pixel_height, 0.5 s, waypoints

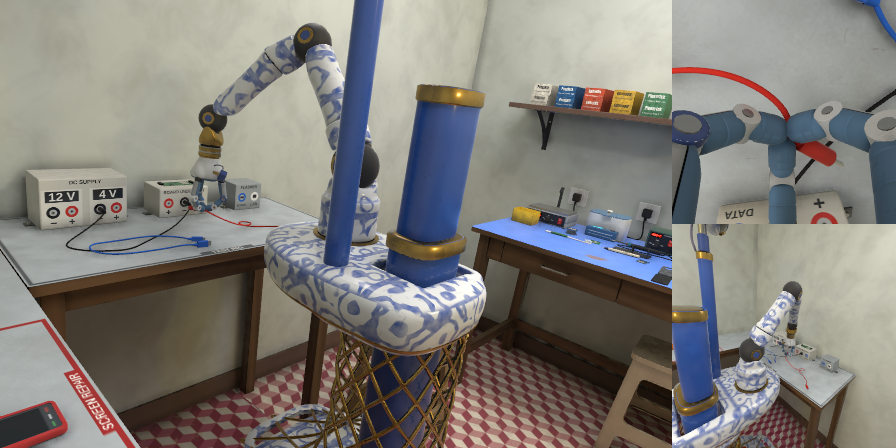R -324 358 1253, -4 100 -6, -99 -4 -14, 1, tips 0 -6 134, 8 6 134, -9 4 133. Base. Camera 417, 3 27 96, 99 -12 0

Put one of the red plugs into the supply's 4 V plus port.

R166211057494564503499t500504497i494496496m506498497 B500500500
